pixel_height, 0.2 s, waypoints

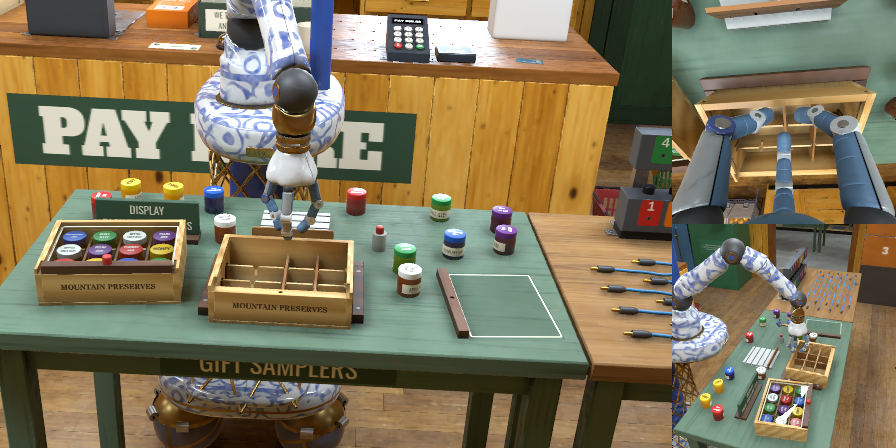R -54 658 1360, -2 100 -1, 81 1 -58, 28, tips 0 -22 147, 19 11 147, -19 11 147. Base. Camera 760, 2 43 90, 100 -4 0

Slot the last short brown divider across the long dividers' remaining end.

R290216102501540500501t500500500i501500500m500500500 B501500500
